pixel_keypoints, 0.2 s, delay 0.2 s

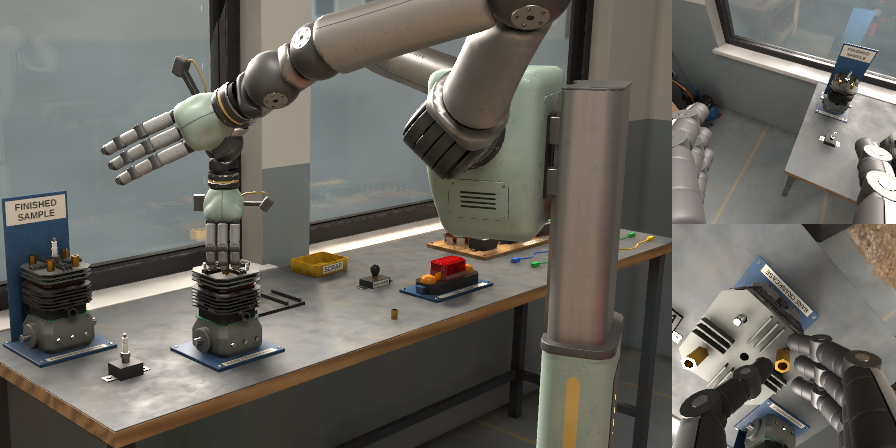R -218 72 1773, -2 97 23, 4 23 -97, 18, tips 0 -19 144, 23 12 145, 0 17 146, -23 13 145. L -266 -99 1313, -78 39 48, 44 -19 88, 126, tips 0 76 145, 23 -74 147, 0 -74 147, -23 -74 147. Base. Camera 661, 1 -98 -22

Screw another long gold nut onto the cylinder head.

R389464500381550497398556504t500500501i500505501m500500500r500504501 L376341500347388500284406500 B500500500
